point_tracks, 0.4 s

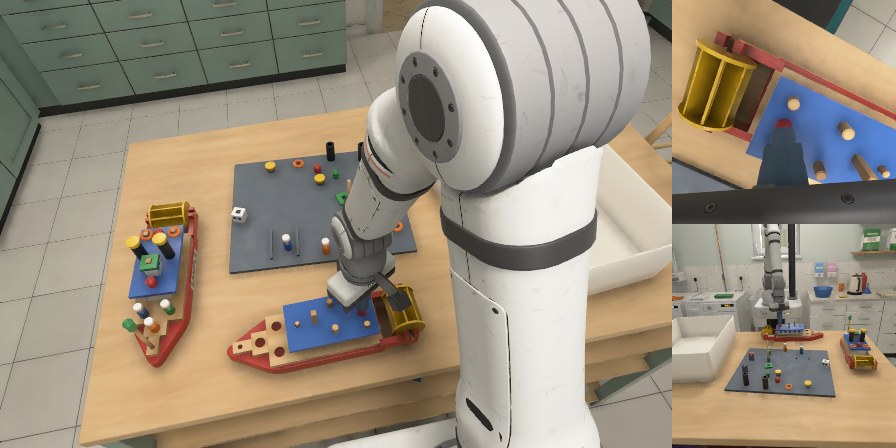R 46 144 756, 5 61 79, -75 55 -38, 0. Base. Camera 796, -5 -61 -79
0: (360.7, 268.1, 0.660)
1: (364.5, 299.6, 0.759)
2: (356.5, 306.5, 0.752)
base: (0.000, 0.000, 0.000)

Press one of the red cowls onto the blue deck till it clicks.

0: (360.6, 267.0, 0.658)
1: (369.5, 294.3, 0.762)
2: (351.0, 310.2, 0.744)
